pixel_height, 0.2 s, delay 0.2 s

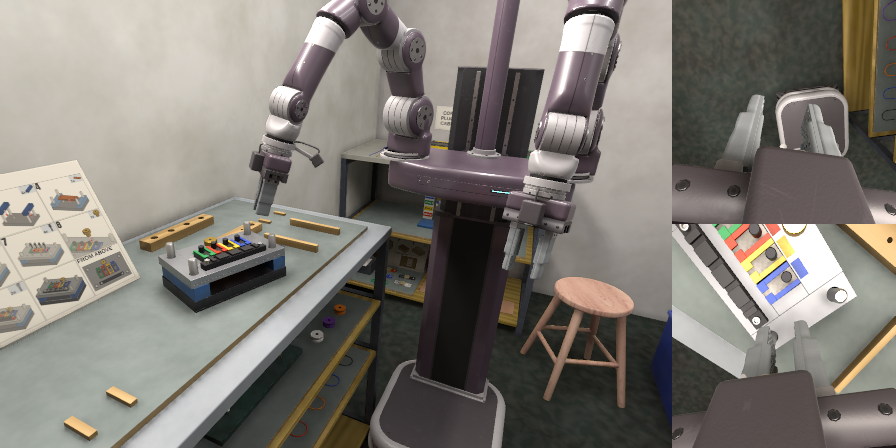R -152 295 839, -27 96 -9, -35 0 94, 20. L 329 313 625, -15 98 -16, -72 1 69, 36. Base. Camera 462, 1 36 93, 100 -3 0

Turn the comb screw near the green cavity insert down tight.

R257219148494435506500 L522266149
